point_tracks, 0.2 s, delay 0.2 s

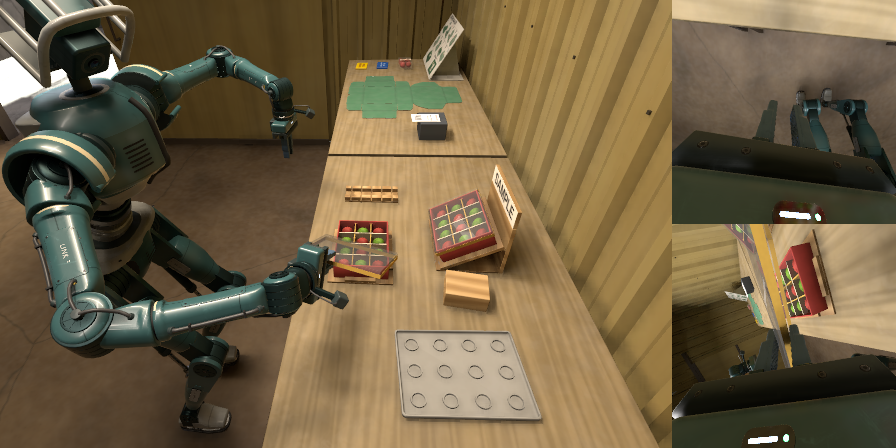R -16 79 853, 37 -20 91, -14 95 26, 17. L -159 -239 1283, 3 79 62, -24 61 -76, 20. Base. Camera 746, -4 -78 -62
0: (304.0, 275.7, 0.744)
1: (329.0, 250.6, 0.849)
2: (326.7, 266.1, 0.858)
10: (283.1, 117.0, 1.209)
11: (285.3, 154.2, 1.268)
12: (289.3, 148.6, 1.298)
base: (0.000, 0.000, 0.000)

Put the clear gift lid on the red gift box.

0: (304.7, 276.3, 0.745)
1: (329.3, 252.6, 0.850)
2: (327.4, 265.0, 0.858)
10: (283.6, 117.2, 1.209)
11: (285.7, 154.4, 1.268)
12: (289.7, 148.9, 1.298)
base: (-0.013, 0.009, -0.009)
